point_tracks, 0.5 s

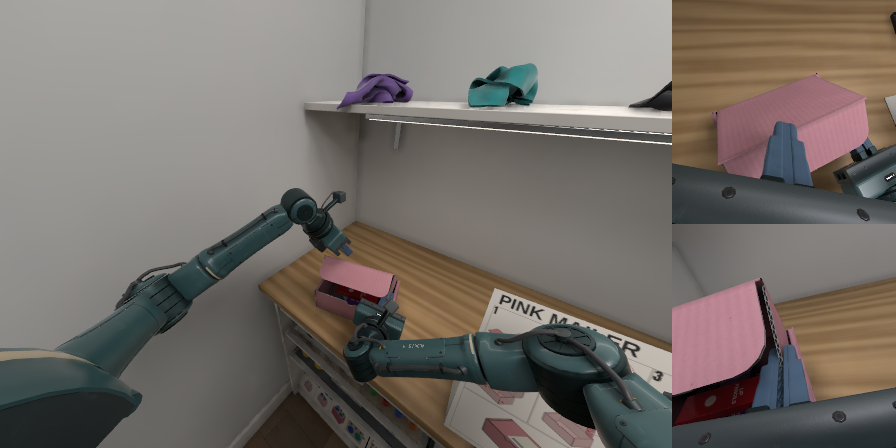R 144 200 611, 44 -29 85, 88 29 -36, 2. L 30 71 605, 51 52 68, 51 45 -73, 0. Base. Head 19 31. Camera 591, 0 -86 -51
0: (374.7, 326.2, 0.509)
1: (383.7, 294.5, 0.615)
2: (391.6, 297.9, 0.607)
10: (321.4, 226.8, 0.523)
11: (348.1, 251.5, 0.597)
12: (344.0, 247.5, 0.612)
base: (0.000, 0.000, 0.000)
head: (0.329, 0.536)

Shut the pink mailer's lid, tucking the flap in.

0: (375.7, 326.5, 0.508)
1: (381.1, 293.2, 0.618)
2: (396.3, 299.6, 0.602)
10: (338.8, 227.7, 0.585)
11: (360.0, 259.7, 0.634)
12: (357.4, 256.0, 0.652)
